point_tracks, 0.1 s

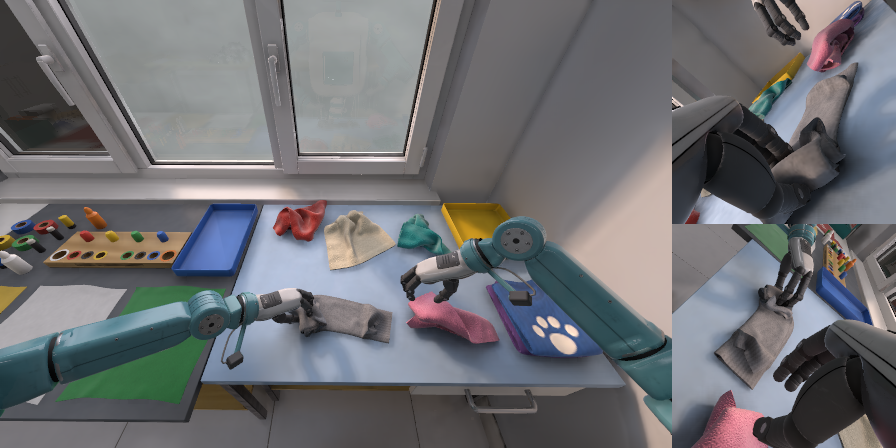R 198 160 540, 0 73 68, -98 -14 15, 40, tips 15 19 124, 21 74 125, 4 75 126. L -80 221 599, 35 54 77, -81 59 -4, 15, tips 15 -28 125, 21 -57 126, 4 -59 126. Base. Head 0 43. Camera 1303, 0 -73 -68
0: (439.9, 261.5, 0.458)
1: (438.1, 297.8, 0.535)
2: (410.2, 292.7, 0.544)
3: (0.015, 0.019, 0.124)
4: (0.021, 0.074, 0.125)
5: (0.004, 0.075, 0.126)
10: (276.3, 298.0, 0.507)
11: (296.7, 317.0, 0.598)
12: (308.2, 308.5, 0.599)
13: (0.015, -0.028, 0.125)
14: (0.021, -0.057, 0.126)
15: (0.004, -0.059, 0.126)
base: (0.000, 0.000, 0.000)
head: (0.001, 0.749)

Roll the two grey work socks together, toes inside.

3: (0.015, 0.020, 0.124)
5: (0.004, 0.074, 0.126)
10: (276.5, 298.5, 0.508)
11: (299.2, 315.6, 0.600)
12: (305.8, 310.7, 0.600)
13: (0.015, -0.034, 0.125)
14: (0.021, -0.049, 0.125)
15: (0.004, -0.053, 0.126)
